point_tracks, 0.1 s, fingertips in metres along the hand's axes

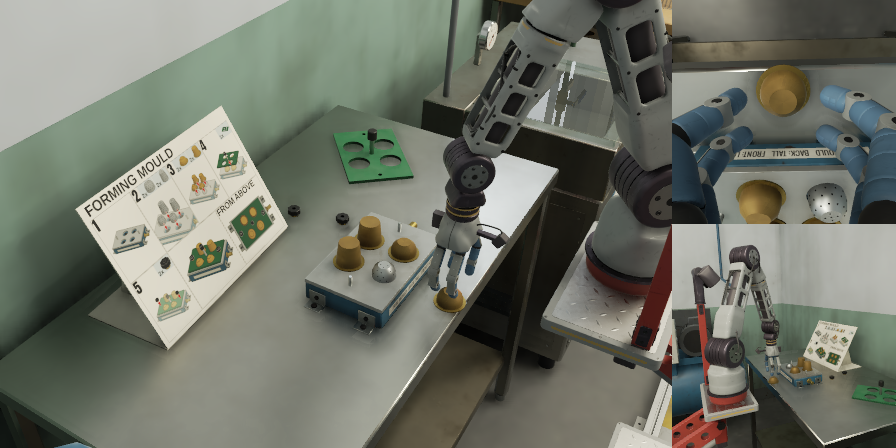R 223 100 1398, -1 80 60, -53 51 -68, 57, tips 18 -36 146, 18 36 146, -18 36 146, -18 -36 147. Base. Camera 981, 0 -80 -60
0: (459.2, 225.4, 1.326)
1: (460.4, 264.7, 1.424)
2: (443.5, 287.1, 1.372)
3 thumb: (0.018, -0.036, 0.146)
4 index: (0.018, 0.036, 0.146)
5 middle: (-0.018, 0.036, 0.146)
6 ring: (-0.018, -0.036, 0.147)
base: (0.000, 0.000, 0.000)

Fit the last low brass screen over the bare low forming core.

0: (457.4, 238.2, 1.345)
1: (458.2, 276.8, 1.441)
2: (442.6, 297.9, 1.392)
3 thumb: (0.018, -0.035, 0.146)
4 index: (0.018, 0.035, 0.146)
5 middle: (-0.018, 0.035, 0.146)
6 ring: (-0.018, -0.035, 0.147)
